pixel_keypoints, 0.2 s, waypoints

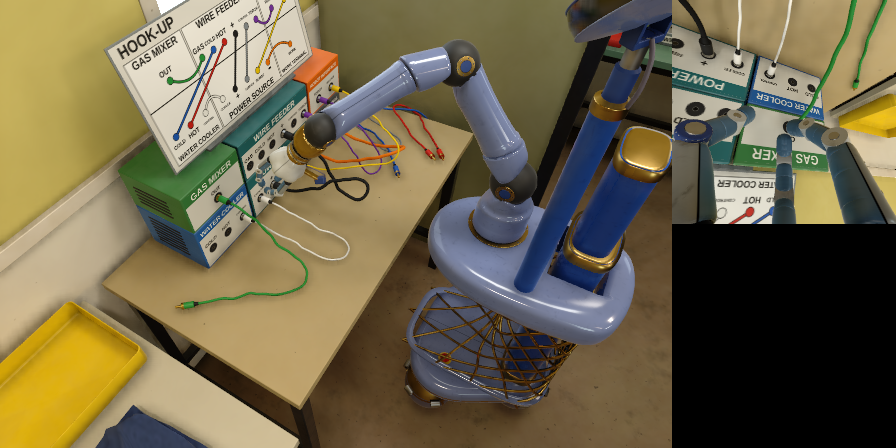R -174 -100 1209, -56 41 72, -54 47 -69, 28, tips 0 -43 147, 10 6 146, -10 6 147. Base. Camera 1911, -4 -64 -76

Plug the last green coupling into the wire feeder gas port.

R454405500438433502424447497t500500500i500500500m500500500 B500505500
